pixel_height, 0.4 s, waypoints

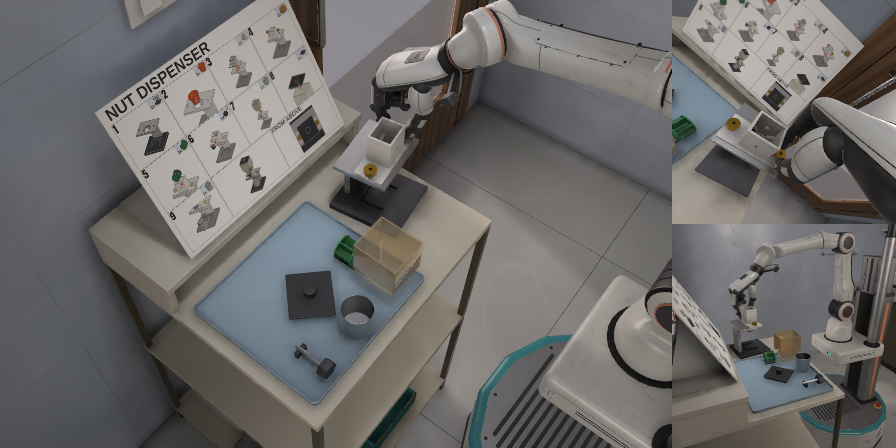R 115 979 938, 0 100 -1, -87 1 50, 5, tips 16 49 176, 23 86 177, 10 64 89, -14 61 80, -31 60 73. Camera 1138, 0 81 59, 100 0 0

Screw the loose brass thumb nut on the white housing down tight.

R398128156501512499495t508519494i502484495m500500500r500500500l500500500
